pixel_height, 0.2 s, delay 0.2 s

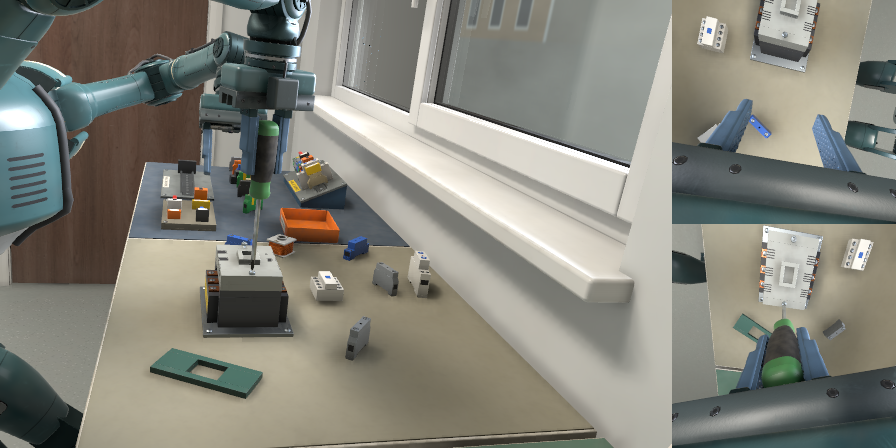R -77 163 755, 0 100 0, 81 0 58, 29. L -150 227 983, 11 89 -45, -97 -1 -24, 68. Base. Camera 402, 4 29 96, 99 -12 0

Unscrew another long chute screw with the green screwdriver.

R260169230500452500471 L231168175
